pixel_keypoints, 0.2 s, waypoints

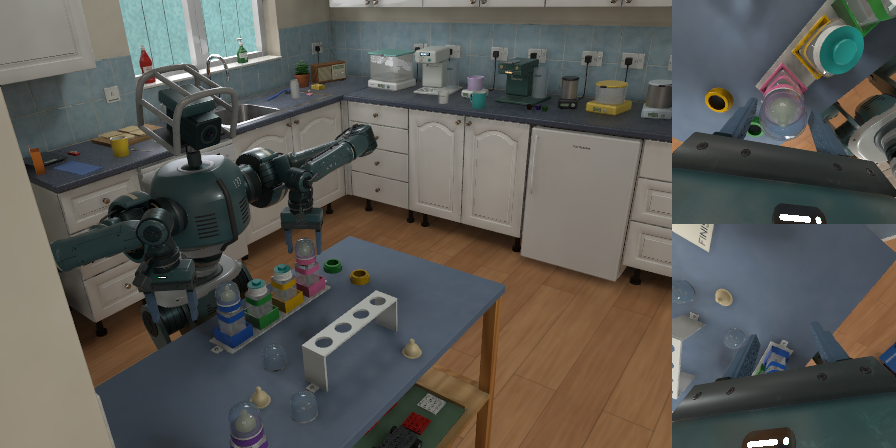R -343 193 1187, 6 90 43, -100 6 1, 72. L -89 71 1579, 5 91 42, -98 -2 18, 72. Base. Camera 867, -6 -90 -42

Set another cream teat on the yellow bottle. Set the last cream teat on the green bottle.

R329560500 L465478500
